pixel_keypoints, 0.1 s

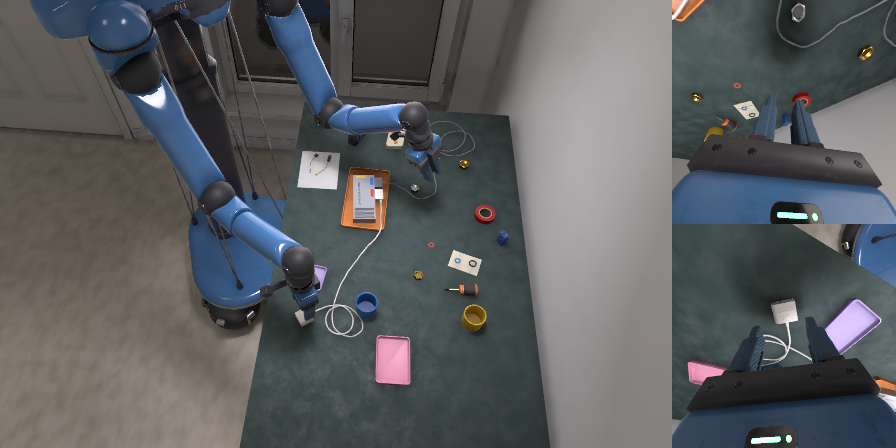R -86 215 1409, 0 57 82, -48 -72 50, 59. L 278 -148 1546, 35 59 73, 70 -68 22, 24. Base. Camera 2127, 0 -57 -82

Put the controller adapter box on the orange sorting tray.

R464590506474639506460604505 L585380500 B500500500
